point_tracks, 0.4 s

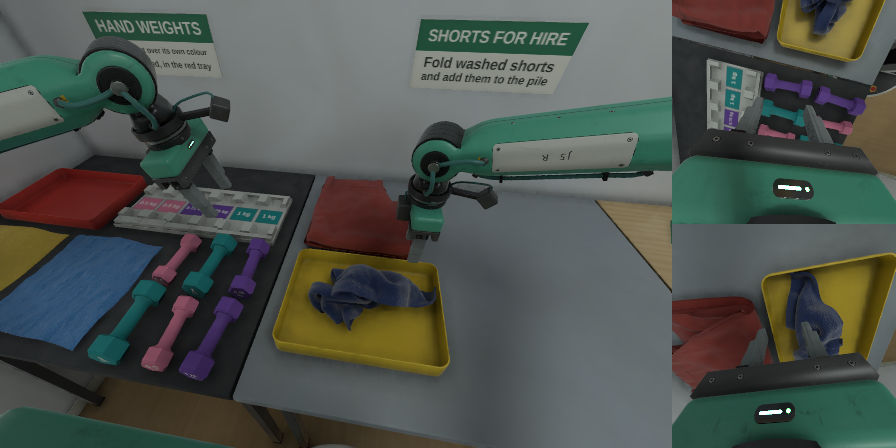R 154 43 554, 0 72 69, -13 68 -72, 50. L -212 -50 487, 22 62 76, -10 79 -61, 60. Base. Head 9 43. Camera 1342, 0 -73 -69
0: (425.3, 197.5, 0.471)
1: (410.6, 232.1, 0.579)
2: (412.9, 258.0, 0.528)
10: (170.1, 137.5, 0.396)
11: (206.8, 212.3, 0.463)
12: (223.4, 179.5, 0.512)
base: (0.000, 0.000, 0.000)
head: (0.149, 0.753)

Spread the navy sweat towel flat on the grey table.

0: (432.7, 210.6, 0.461)
1: (417.5, 241.9, 0.572)
2: (420.9, 272.6, 0.515)
10: (169.9, 137.5, 0.396)
11: (206.7, 212.3, 0.463)
12: (223.3, 179.5, 0.512)
